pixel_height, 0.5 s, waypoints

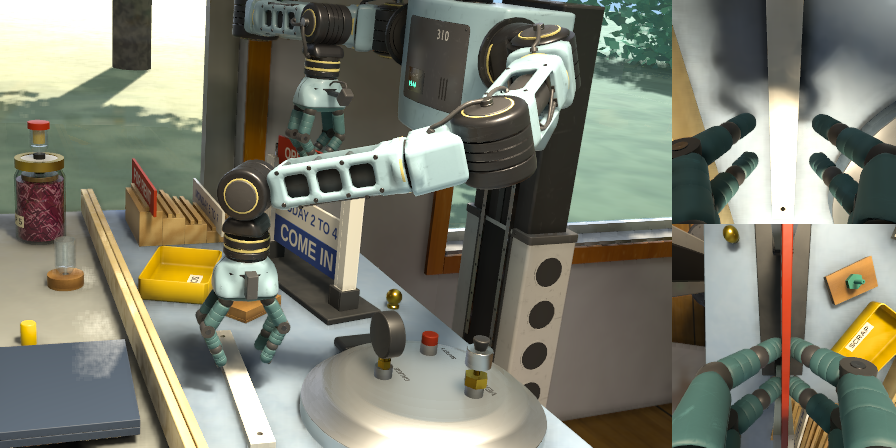R -11 315 1386, -1 100 -2, -84 -2 -54, 0, tips 19 -6 130, 19 8 131, -19 8 131, -19 -7 130. L -86 497 994, 0 100 0, 96 0 29, 43, tips 18 30 131, 19 -30 131, -19 -30 131, -19 30 131. Base. Camera 556, 2 30 95, 100 -8 0

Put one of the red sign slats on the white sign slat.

R312177200500500500500t500529480i500460467m500459466r500537470 L240347058500500500501t500501500i500500500m500500500r500501500
